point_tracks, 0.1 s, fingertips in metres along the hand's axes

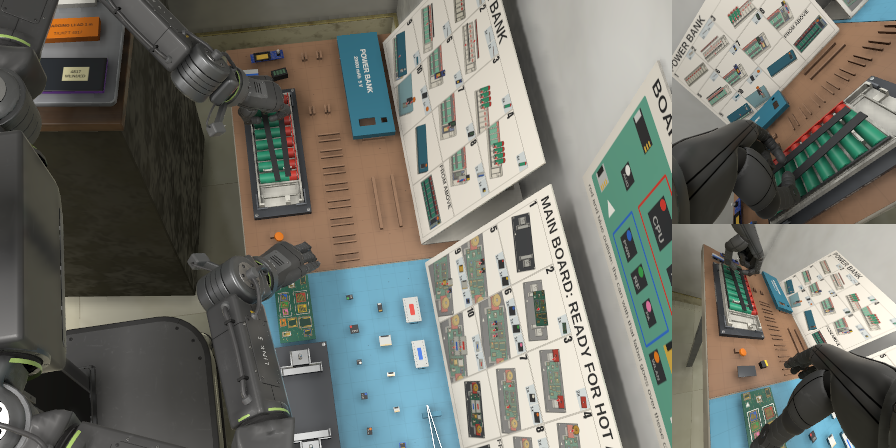R -89 81 1278, -1 40 92, 65 -69 31, 81, tips 13 -10 103, 18 89 104, 3 90 105, -10 90 102, -24 88 86. L -124 -181 1424, -7 32 94, -97 18 -14, 5, tips 14 -27 91, 15 -52 91, 5 -36 62, -8 -34 55, -18 -33 49. Base. Camera 2140, 1 -40 -92
0: (274.0, 245.9, 1.168)
1: (256.6, 297.3, 1.263)
2: (299.7, 251.7, 1.294)
3 thumb: (0.013, -0.010, 0.103)
4 index: (0.018, 0.089, 0.104)
5 middle: (0.003, 0.090, 0.105)
6 ring: (-0.010, 0.090, 0.102)
7 little: (-0.024, 0.088, 0.086)
10: (263.5, 86.7, 1.311)
11: (257.3, 120.7, 1.422)
12: (271.2, 118.4, 1.426)
13 thumb: (0.014, -0.027, 0.091)
14 index: (0.015, -0.052, 0.091)
15 middle: (0.005, -0.036, 0.062)
16 ring: (-0.008, -0.034, 0.055)
17 little: (-0.018, -0.033, 0.049)
base: (0.000, 0.000, 0.000)

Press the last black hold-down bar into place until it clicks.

0: (274.2, 246.0, 1.168)
1: (256.8, 297.3, 1.263)
2: (299.8, 251.8, 1.294)
6 ring: (-0.011, 0.090, 0.102)
10: (266.3, 94.8, 1.312)
11: (260.6, 133.8, 1.420)
12: (276.1, 131.3, 1.423)
13 thumb: (0.014, -0.025, 0.091)
14 index: (0.015, -0.053, 0.091)
17 little: (-0.018, -0.033, 0.050)
